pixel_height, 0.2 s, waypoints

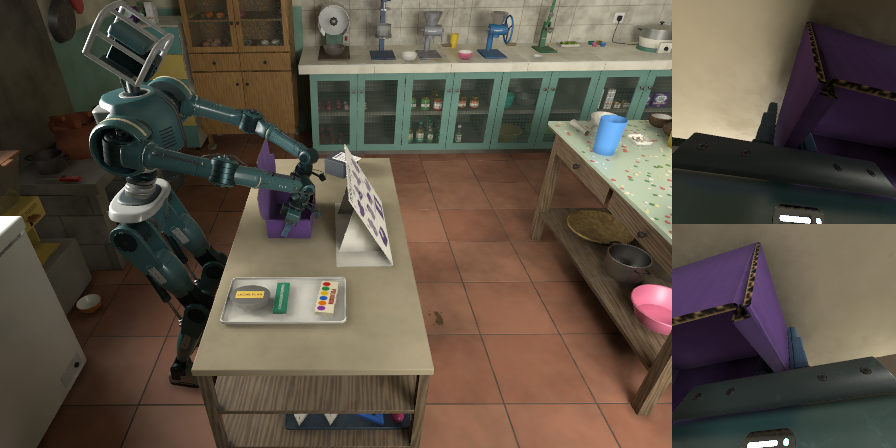R -201 954 1385, -38 92 2, -4 0 -100, 13. L -192 957 1625, -36 93 1, -4 0 -100, 20. Base. Camera 980, -1 55 83, 100 1 0

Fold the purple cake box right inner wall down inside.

R283233016500500505500 L291202006500500508505
